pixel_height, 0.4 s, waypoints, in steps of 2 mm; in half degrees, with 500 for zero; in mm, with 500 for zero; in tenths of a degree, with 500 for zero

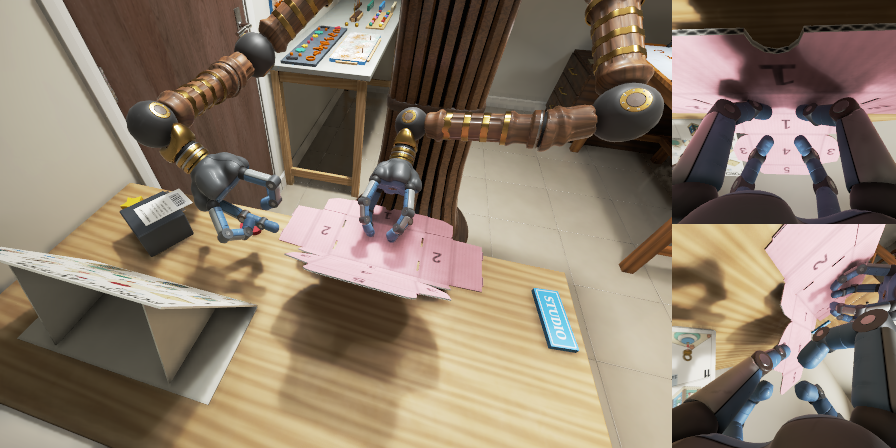R -131 467 438, 71 64 -28, 64 -76 -11, 15, tips 0 0 179, 35 0 132, 0 34 132, -34 0 132. L 111 557 503, -29 58 -76, 80 58 14, 54, tips 0 37 179, 36 0 179, 0 -37 178, -37 0 178. Base. Camera 1396, 0 73 69, 100 0 0

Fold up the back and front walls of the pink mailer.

R277213465507514505499t500501500i500500500m499500500r500500500 L382230423507496497509t500508503i514503504m500500500r500500500 B500500500
